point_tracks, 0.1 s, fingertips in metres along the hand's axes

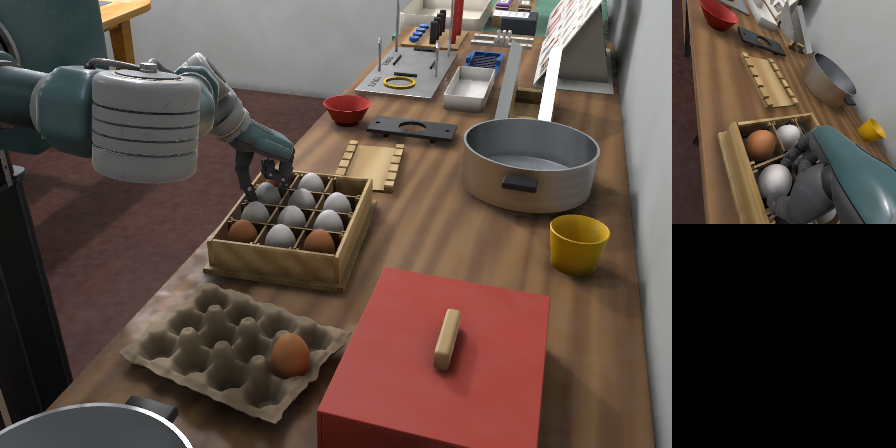R -110 -53 1096, -2 85 52, 89 -22 39, 21, tips 14 21 124, 15 70 125, 6 44 63, -10 41 57, -21 41 52. Base. Camera 566, 0 -86 -50
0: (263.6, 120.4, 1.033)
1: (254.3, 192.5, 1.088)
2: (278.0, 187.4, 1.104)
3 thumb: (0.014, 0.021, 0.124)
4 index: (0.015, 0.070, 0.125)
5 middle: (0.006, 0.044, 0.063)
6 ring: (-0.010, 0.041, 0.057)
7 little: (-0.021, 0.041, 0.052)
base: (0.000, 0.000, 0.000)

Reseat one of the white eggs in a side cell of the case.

0: (267.0, 123.6, 1.024)
1: (259.0, 192.5, 1.089)
2: (274.3, 189.1, 1.099)
3 thumb: (0.016, 0.031, 0.123)
4 index: (0.016, 0.060, 0.123)
6 ring: (-0.010, 0.043, 0.056)
7 little: (-0.021, 0.042, 0.051)
